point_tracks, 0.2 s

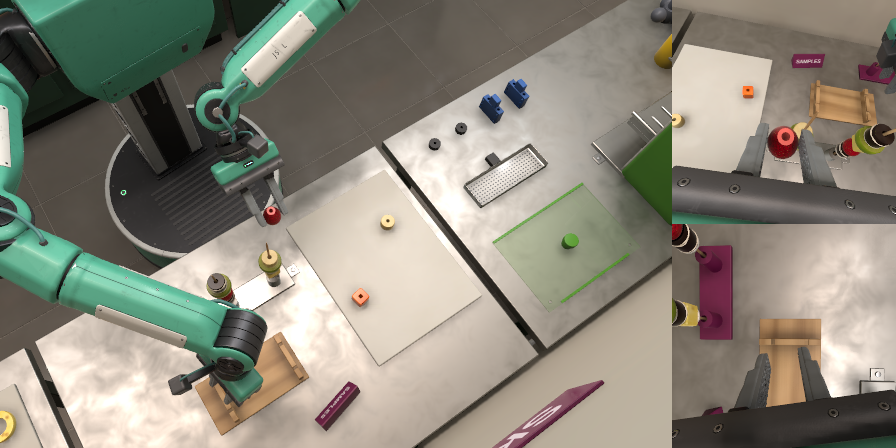R -199 290 985, -27 57 77, -69 -68 26, 30. L -115 -19 995, 37 82 43, -84 50 -22, 32. Base. Camera 1936, 2 -39 -92
0: (230.5, 361.6, 0.892)
1: (231.0, 398.5, 0.978)
2: (212.9, 377.1, 0.992)
10: (240.1, 153.4, 0.943)
11: (257.6, 219.8, 0.989)
12: (283.1, 205.1, 1.001)
base: (0.000, 0.000, 0.000)

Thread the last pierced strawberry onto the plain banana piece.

0: (230.5, 361.7, 0.892)
1: (231.0, 398.6, 0.979)
2: (213.0, 377.2, 0.992)
10: (220.6, 153.9, 0.920)
11: (239.6, 221.8, 0.966)
12: (265.4, 207.1, 0.977)
